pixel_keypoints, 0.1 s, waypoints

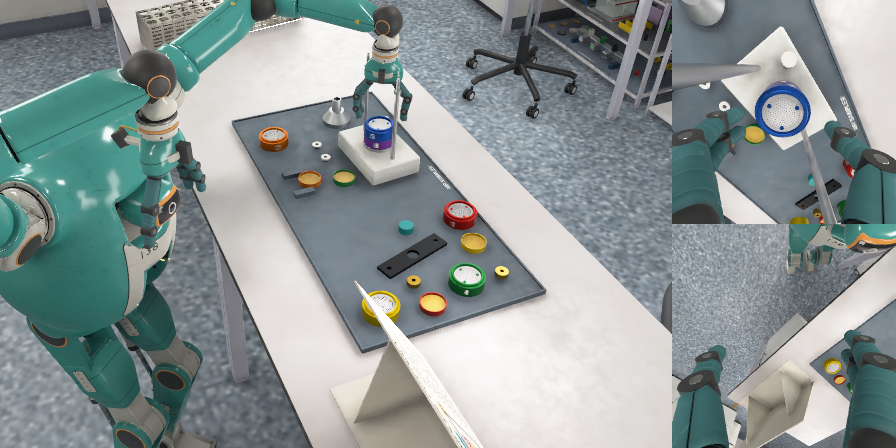R -256 -23 1160, -1 76 65, 32 -61 72, 126, tips 0 -75 146, 12 74 147, -12 74 147. L 109 -269 1785, -1 76 65, 98 14 -14, 89, tips 0 55 145, 12 -51 147, -12 -51 147. Base. Camera 1108, 1 -76 -65

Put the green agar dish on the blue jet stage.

R327382500315520500358437500 L549245478570315484522314474t500499500i500498500m500498500 B500500500
